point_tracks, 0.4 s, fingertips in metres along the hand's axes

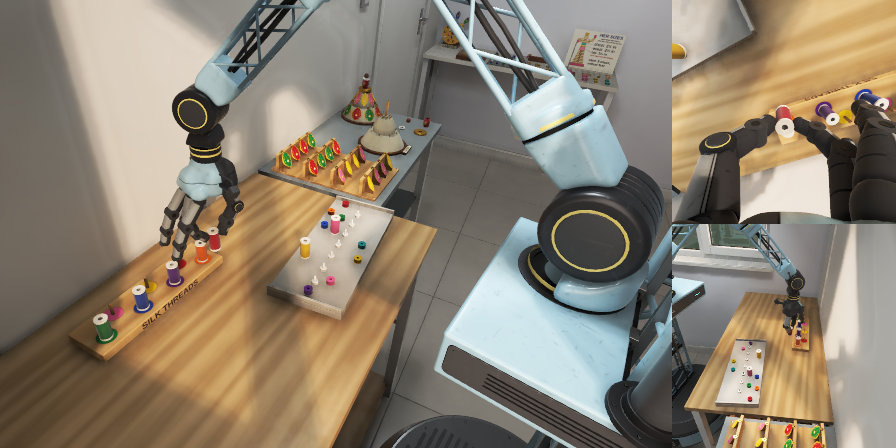R -270 13 951, -8 83 56, -75 32 -58, 19, tips 0 -22 175, 30 96 176, 0 21 177, -30 95 176. Camera 713, 6 -81 -58
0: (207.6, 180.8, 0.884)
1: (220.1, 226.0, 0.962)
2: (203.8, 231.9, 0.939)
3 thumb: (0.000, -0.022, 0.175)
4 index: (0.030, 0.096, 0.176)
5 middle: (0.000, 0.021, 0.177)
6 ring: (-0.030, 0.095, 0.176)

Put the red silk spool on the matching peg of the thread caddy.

0: (170.9, 182.8, 0.891)
1: (182.3, 228.2, 0.966)
2: (172.8, 232.8, 0.949)
3 thumb: (0.000, -0.013, 0.172)
4 index: (0.030, 0.094, 0.176)
5 middle: (0.000, 0.006, 0.172)
